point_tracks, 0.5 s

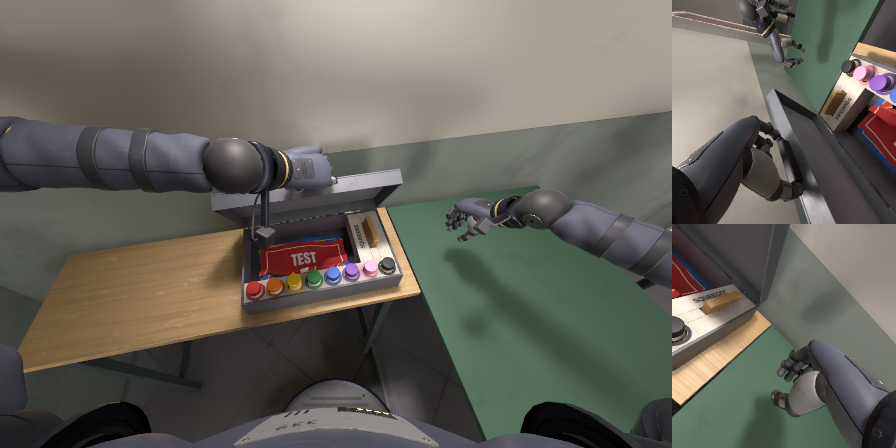R 318 21 654, 0 61 79, -36 -74 57, 20, tips 15 29 124, 21 65 125, 4 64 125, -13 65 121, -28 66 109. L -54 -87 530, -13 -5 99, -98 16 -12, 44, tips 15 -6 125, 15 -86 125, 6 -45 62, -10 -42 56, -22 -42 51. Base. Head 0 52. Camera 676, 0 -62 -79
0: (476.5, 199.4, 0.559)
1: (461.0, 236.7, 0.642)
2: (451.2, 225.2, 0.665)
3: (0.015, 0.029, 0.124)
4: (0.021, 0.065, 0.125)
5: (0.004, 0.064, 0.125)
6: (-0.013, 0.065, 0.121)
7: (-0.028, 0.066, 0.109)
10: (312.0, 174.4, 0.411)
11: (294.7, 184.3, 0.526)
12: (324.6, 180.1, 0.534)
13: (0.015, -0.006, 0.125)
14: (0.015, -0.086, 0.125)
15: (0.006, -0.045, 0.062)
16: (-0.010, -0.042, 0.056)
17: (-0.022, -0.042, 0.051)
base: (0.000, 0.000, 0.000)
head: (0.000, 0.907)

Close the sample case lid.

0: (476.1, 199.2, 0.559)
1: (460.8, 236.6, 0.642)
2: (450.9, 225.0, 0.665)
5: (0.004, 0.065, 0.125)
10: (313.8, 190.0, 0.406)
11: (299.4, 197.4, 0.522)
12: (322.6, 194.0, 0.528)
13: (0.015, -0.020, 0.124)
14: (0.016, -0.068, 0.124)
16: (-0.011, -0.042, 0.056)
17: (-0.021, -0.041, 0.052)
head: (-0.003, 0.907)
